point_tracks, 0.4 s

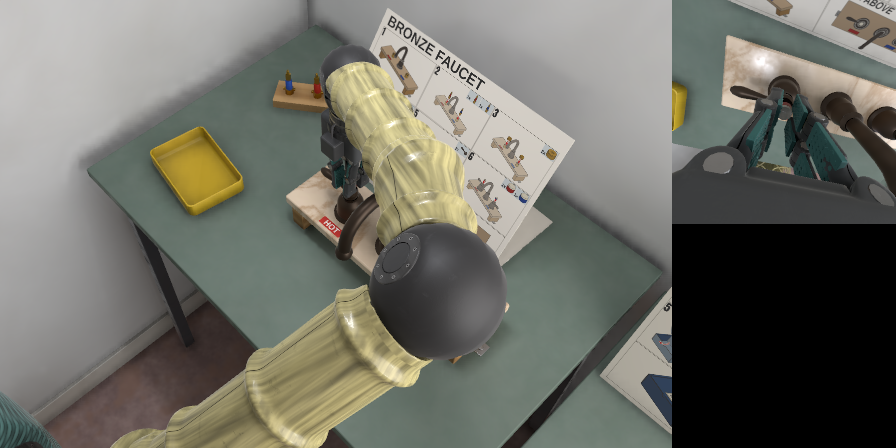R 24 -77 1212, 2 56 83, 68 60 -42, 14. Camera 1129, -1 -57 -82
0: (349.5, 128.2, 1.113)
1: (342.4, 170.9, 1.220)
2: (356.7, 182.8, 1.205)

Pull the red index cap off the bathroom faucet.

0: (330.1, 122.5, 1.099)
1: (327.6, 168.6, 1.202)
2: (335.9, 175.5, 1.194)
